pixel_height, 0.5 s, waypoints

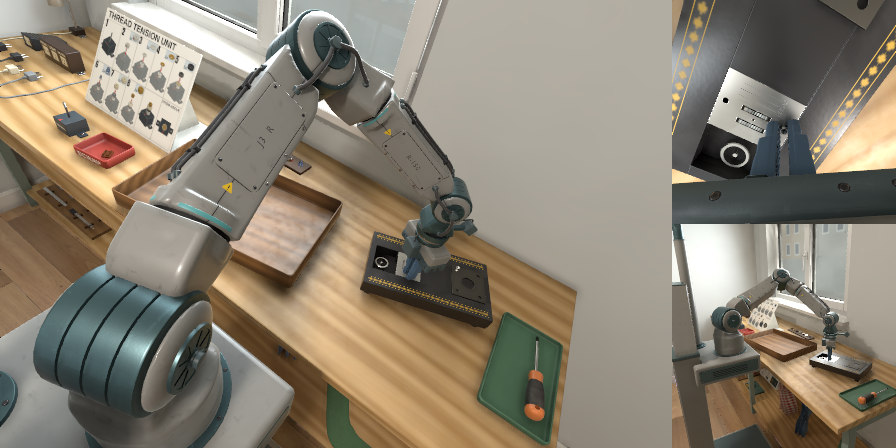R 286 597 490, 0 100 0, 33 0 -94, 7. Base. Camera 662, 13 69 71, 98 -18 0

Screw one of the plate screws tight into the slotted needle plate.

R409271064500500500515 B500500500
